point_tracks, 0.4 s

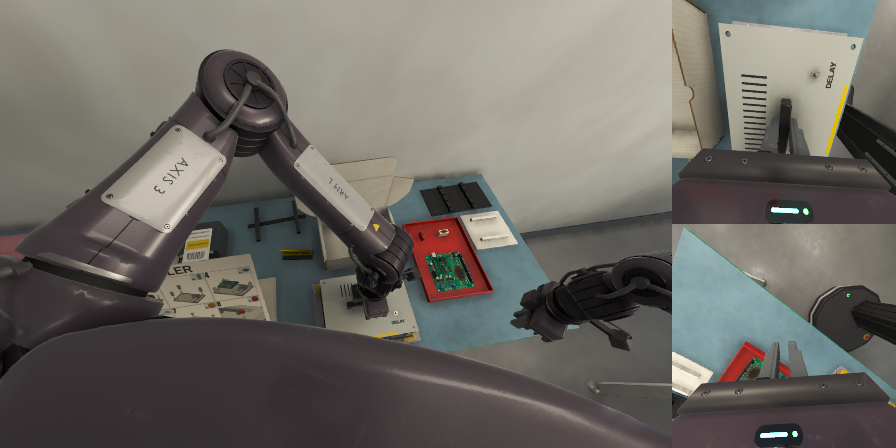R 437 228 578, -1 53 85, -63 65 -41, 12. L 81 201 625, 1 53 85, 16 84 -53, 13. Base. Head 10 58. Camera 744, 0 -53 -85
0: (557.8, 306.7, 0.476)
1: (520.5, 313.1, 0.585)
2: (516.1, 324.3, 0.571)
10: (371.6, 286.5, 0.524)
11: (367.7, 307.4, 0.617)
12: (364.9, 294.5, 0.634)
base: (0.000, 0.000, 0.000)
head: (0.173, 1.011)

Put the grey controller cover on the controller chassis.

0: (557.8, 306.8, 0.476)
1: (520.5, 313.2, 0.584)
2: (516.1, 324.3, 0.571)
10: (370.5, 288.2, 0.531)
11: (366.6, 305.6, 0.628)
12: (364.9, 297.9, 0.638)
head: (0.172, 1.011)
